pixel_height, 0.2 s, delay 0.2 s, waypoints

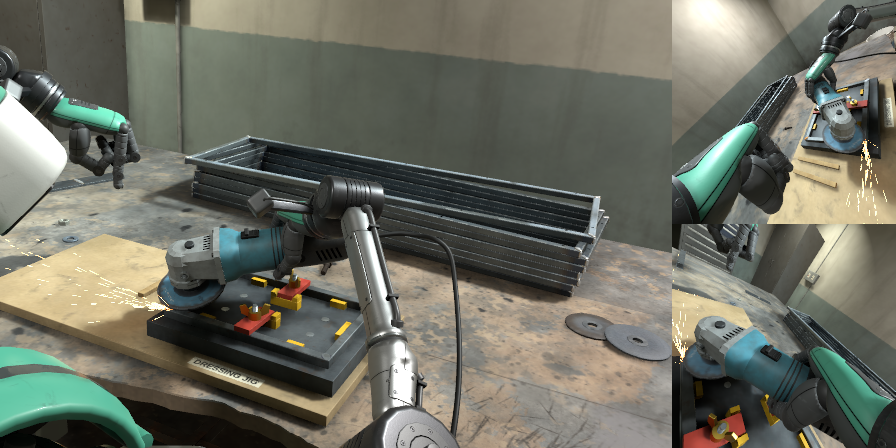R -53 384 844, -21 95 25, -31 -30 90, 21, tips 23 28 122, 20 71 124, 4 58 122, -12 64 120, -26 69 109. L -306 295 912, 23 97 7, -92 24 -31, 0, tips 21 -44 80, 18 -45 124, 6 -44 74, -10 -40 66, -23 -38 60. Base. Camera 500, 2 35 94, 100 -7 0

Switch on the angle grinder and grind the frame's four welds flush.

R283260120501500499486t499535485i500480495m501500500r500500500l499499500 L117179206500500499500t500500500i499499501m500501500r500500500l500500500 B500500500
